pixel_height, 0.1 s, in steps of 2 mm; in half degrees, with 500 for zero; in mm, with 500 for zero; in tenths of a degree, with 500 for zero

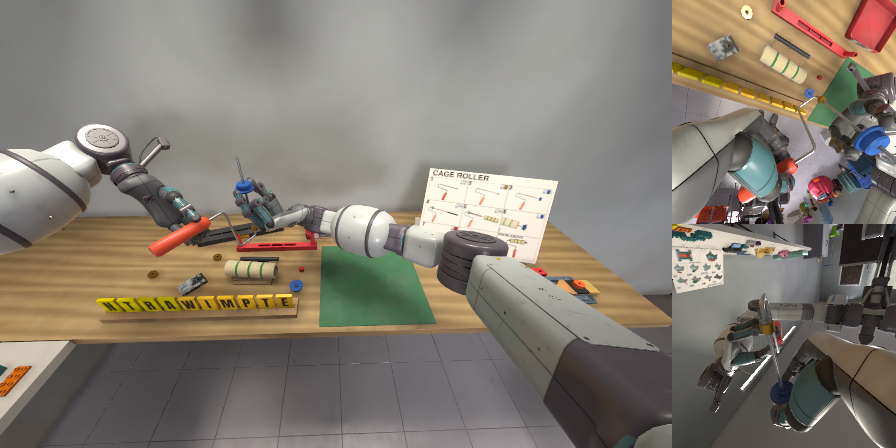R -227 286 499, -60 -80 9, -17 1 -99, 26, tips 21 25 153, 22 87 155, 9 56 78. L -308 308 389, 85 7 -52, 7 -100 -2, 21, tips 21 -36 153, 28 -77 154, 7 -77 154. Base. Camera 1449, 0 62 79, 100 0 0

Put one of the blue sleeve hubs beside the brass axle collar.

R248203562500500500485t501507499i501493499m500499501 L196224571500500500485t503469489i501521491m500512495
